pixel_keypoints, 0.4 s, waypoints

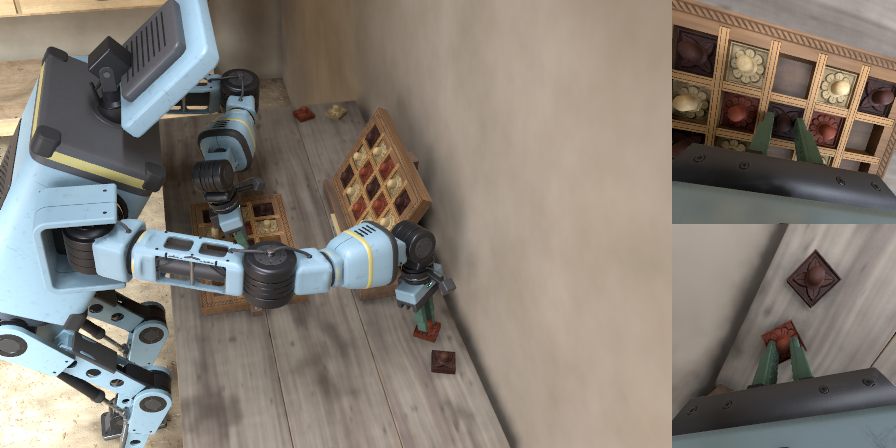R 192 208 1610, 19 84 52, -59 52 -62, 17. L -215 41 1765, 23 70 68, 22 64 -73, 29. Base. Camera 1238, 3 -75 -66

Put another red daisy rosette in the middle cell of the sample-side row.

R581566490591629488586638494 L391460495409525496406506496 B500500500
